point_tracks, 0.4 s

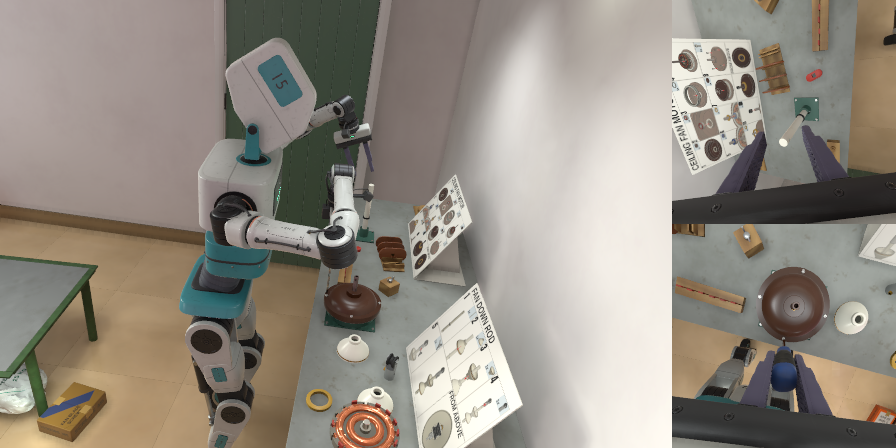R -11 88 1511, -11 87 48, 5 49 -87, 29. L 100 -201 1846, 29 78 55, -96 23 17, 55. Base. Camera 1024, 11 -87 -48
0: (335.8, 217.4, 1.454)
1: (331.0, 247.8, 1.533)
2: (331.7, 256.4, 1.490)
10: (353.4, 140.4, 1.780)
11: (352.2, 171.3, 1.852)
12: (371.8, 166.2, 1.840)
base: (0.000, 0.000, 0.000)

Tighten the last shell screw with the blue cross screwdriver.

0: (335.3, 220.6, 1.460)
1: (330.4, 253.2, 1.526)
2: (331.4, 256.8, 1.509)
10: (353.3, 140.5, 1.780)
11: (352.2, 171.4, 1.852)
12: (371.7, 166.3, 1.840)
